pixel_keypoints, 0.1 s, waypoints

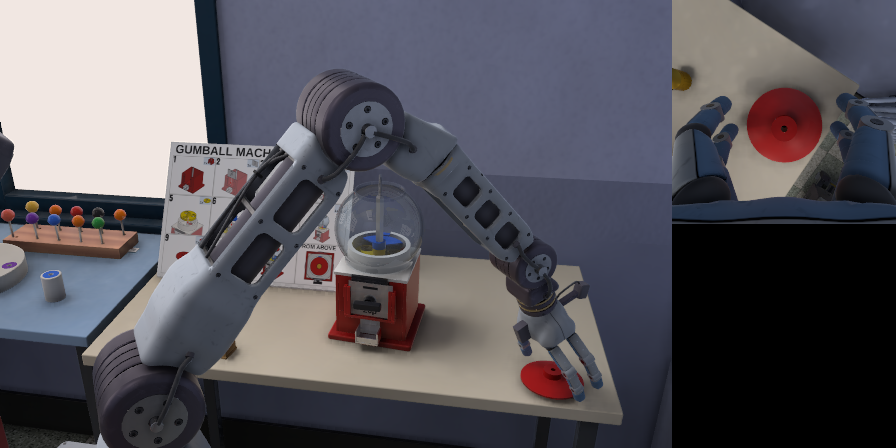R 383 240 1143, 40 76 52, 39 37 -84, 118, tips 18 -67 147, 18 67 147, -18 66 147, -18 -67 147. Base. Camera 728, -1 -91 -41

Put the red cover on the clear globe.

R704647506695685507750754504t500500500i500499500m500500500r500500500 B500501500
